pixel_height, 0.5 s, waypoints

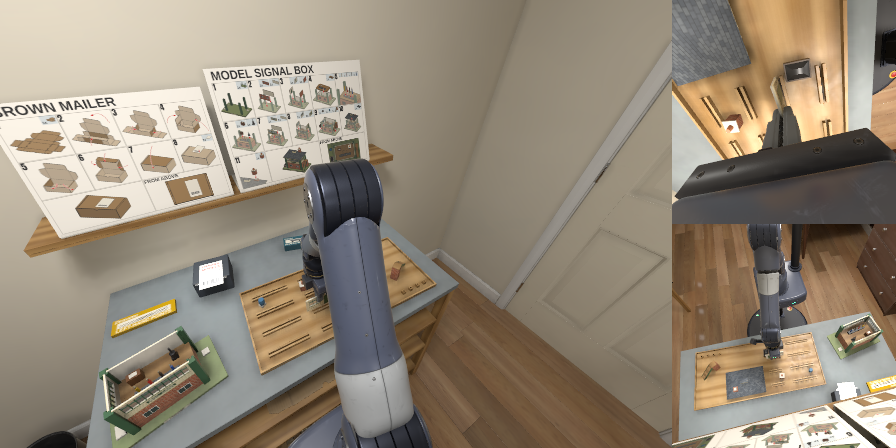R -54 678 488, 0 100 0, 49 0 -87, 3. Base. Camera 755, 0 62 79, 100 0 0

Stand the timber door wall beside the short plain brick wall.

R279304121500437500497 B500500500
